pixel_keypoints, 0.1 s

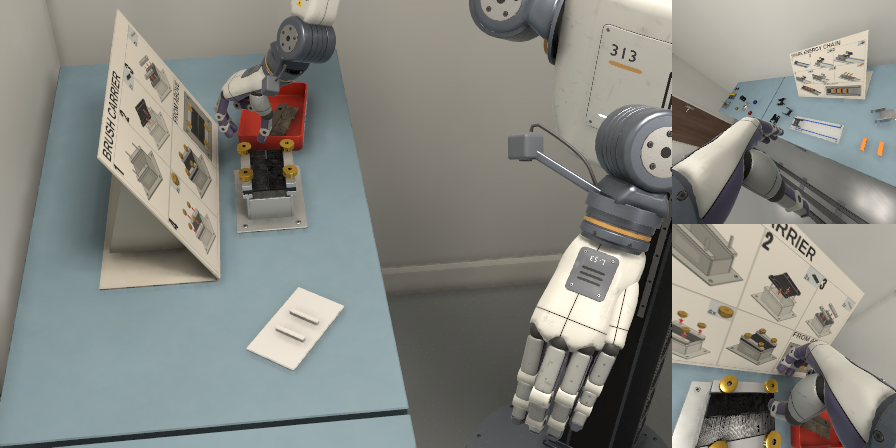R -153 -157 1704, -2 74 67, -94 -24 24, 41, tips 15 19 124, 24 75 125, 6 75 126, -10 40 66, -21 40 59. L 198 135 918, 1 75 67, 52 -57 63, 96, tips 15 12 123, 21 -106 124, 4 -106 125, -13 -107 122, -28 -104 102. Camera 1998, -1 -75 -66

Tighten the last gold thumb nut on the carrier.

R420243484434339486401324485t500499500i500501500m500500500l500499501 L734579500738657500689783500
